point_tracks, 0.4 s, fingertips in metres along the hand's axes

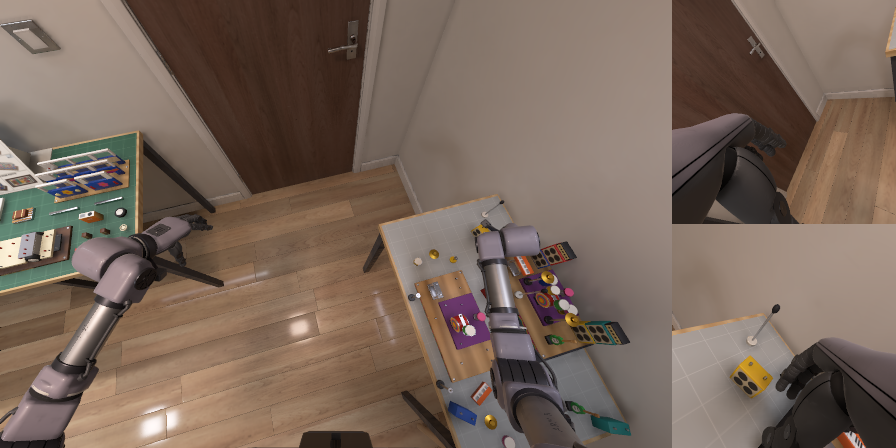R 517 61 836, -5 44 90, 79 -53 30, 40, tips 15 19 125, 23 74 126, 5 74 125, -11 40 66, -27 38 59. L -392 55 705, 0 36 93, -38 86 -34, 96, tips 15 12 123, 26 -105 124, 5 -106 125, -16 -106 122, -40 -102 103. Base. Head 0 69. Camera 1707, 0 -36 -93
0: (517.4, 226.1, 0.728)
1: (486.6, 246.7, 0.827)
2: (497.7, 236.7, 0.845)
3 thumb: (0.015, 0.019, 0.125)
4 index: (0.023, 0.074, 0.126)
5 middle: (0.005, 0.074, 0.125)
6 ring: (-0.011, 0.040, 0.066)
7 little: (-0.027, 0.038, 0.059)
10: (167.2, 227.9, 0.593)
11: (181.6, 262.0, 0.685)
12: (205.2, 224.7, 0.724)
13 thumb: (0.015, 0.012, 0.123)
14 index: (0.026, -0.105, 0.124)
15 middle: (0.005, -0.106, 0.125)
16 ring: (-0.016, -0.106, 0.122)
17 little: (-0.040, -0.102, 0.103)
base: (0.000, 0.000, 0.000)
head: (0.002, 1.200)

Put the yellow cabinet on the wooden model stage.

0: (512.9, 212.5, 0.761)
1: (483.6, 230.7, 0.868)
2: (497.0, 222.6, 0.878)
6 ring: (-0.012, 0.040, 0.066)
10: (167.1, 227.9, 0.593)
11: (181.6, 262.0, 0.685)
12: (205.2, 224.8, 0.724)
